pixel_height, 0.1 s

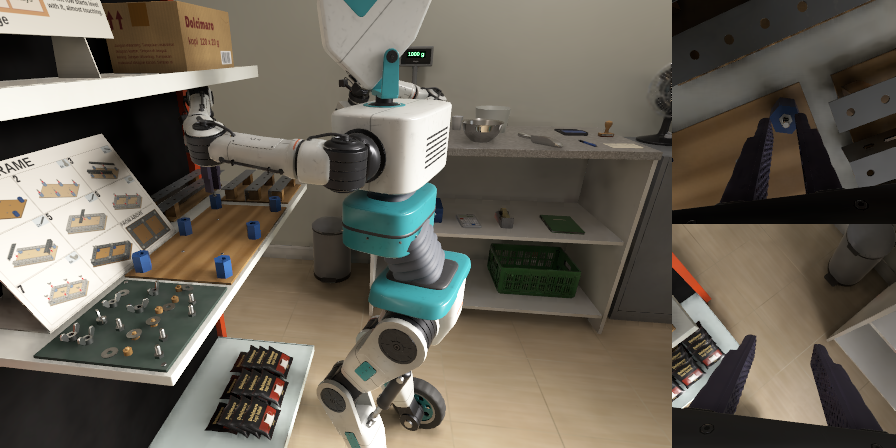R 26 302 1425, -25 89 38, 83 0 56, 58. L -379 366 1125, 0 100 0, 38 0 92, 24. Base. Camera 435, -1 40 92, 100 1 0

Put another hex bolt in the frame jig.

R343142132 L209188070500500500500 B500500500
